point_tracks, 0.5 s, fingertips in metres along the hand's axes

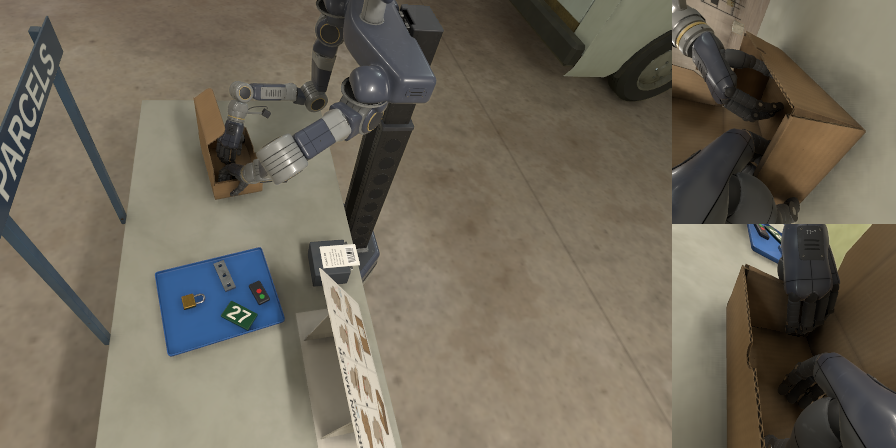R -369 -244 1478, -15 58 80, -24 76 -60, 45, tips 15 17 124, 21 78 126, 4 76 125, -13 77 122, -27 79 109. L -357 -117 1377, -56 63 55, 37 78 -51, 23, tips 15 -32 123, 21 -71 125, 4 -68 125, -12 -66 122, -28 -68 109. Base. Camera 1117, 15 -58 -80
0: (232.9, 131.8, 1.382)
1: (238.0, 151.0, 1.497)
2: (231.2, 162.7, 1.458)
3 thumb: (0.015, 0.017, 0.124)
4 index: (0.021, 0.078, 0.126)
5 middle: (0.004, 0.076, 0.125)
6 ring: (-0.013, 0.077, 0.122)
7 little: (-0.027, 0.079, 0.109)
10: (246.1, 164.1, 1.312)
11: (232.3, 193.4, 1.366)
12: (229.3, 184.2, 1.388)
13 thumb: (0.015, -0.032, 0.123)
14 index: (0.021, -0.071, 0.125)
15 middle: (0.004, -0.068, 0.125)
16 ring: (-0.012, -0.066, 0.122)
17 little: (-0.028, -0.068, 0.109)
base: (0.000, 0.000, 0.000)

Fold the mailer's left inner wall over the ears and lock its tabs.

0: (232.9, 133.6, 1.389)
1: (238.3, 152.1, 1.505)
2: (231.3, 164.3, 1.466)
3 thumb: (0.012, 0.014, 0.125)
4 index: (0.021, 0.076, 0.126)
5 middle: (0.004, 0.077, 0.125)
6 ring: (-0.013, 0.076, 0.122)
7 little: (-0.027, 0.080, 0.109)
10: (247.0, 168.4, 1.304)
11: (231.4, 192.4, 1.371)
12: (230.3, 187.7, 1.381)
13 thumb: (0.017, -0.049, 0.117)
14 index: (0.021, -0.057, 0.122)
15 middle: (0.004, -0.056, 0.121)
16 ring: (-0.012, -0.062, 0.121)
17 little: (-0.028, -0.065, 0.109)
